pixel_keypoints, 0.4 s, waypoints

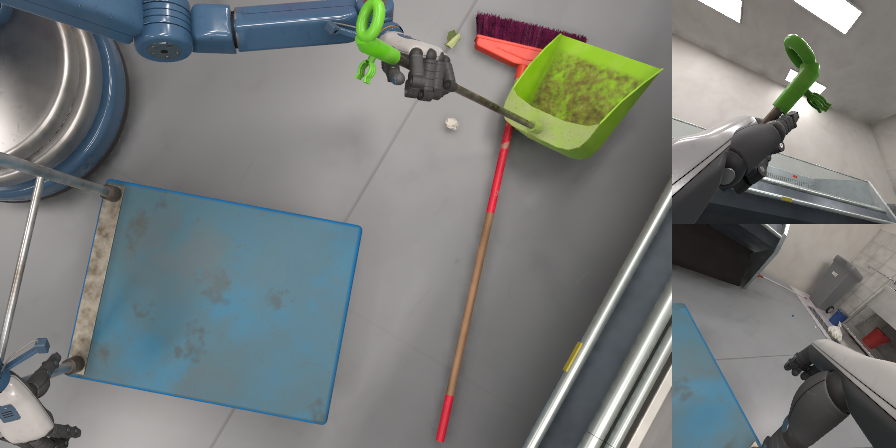R -582 368 1184, 0 7 100, 25 97 -7, 136, tips 21 -15 175, 30 148 177, 6 149 178, -18 150 173, -40 147 146. L 140 -196 1045, 5 100 -5, -53 6 84, 0, tips 96 -129 118, 33 -85 107, 7 -66 83, -17 -59 80, -41 -65 94. Camera 1619, 0 -7 -100

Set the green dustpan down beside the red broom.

R197778500220702500235810500 L553247480553345484561342485t495493495i500501497m500499498r500499498l499500498
